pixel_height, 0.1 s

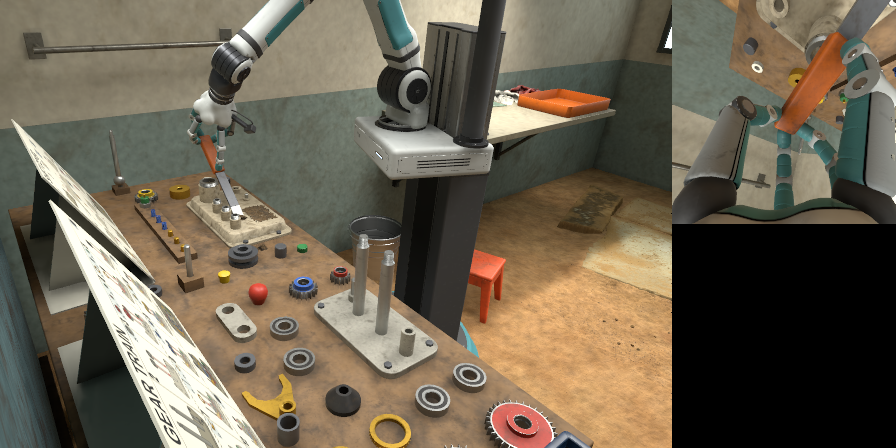R -325 380 1228, -39 82 42, -90 -25 -35, 21, tips 0 -17 144, 91 -29 144, 12 20 145, -9 12 144, -89 -29 145. Base. Camera 572, 2 45 89, 100 -4 0

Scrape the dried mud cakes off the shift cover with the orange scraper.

R205135206508491508485t501525482i498500501m474465460r518494490l500500500 B500500500
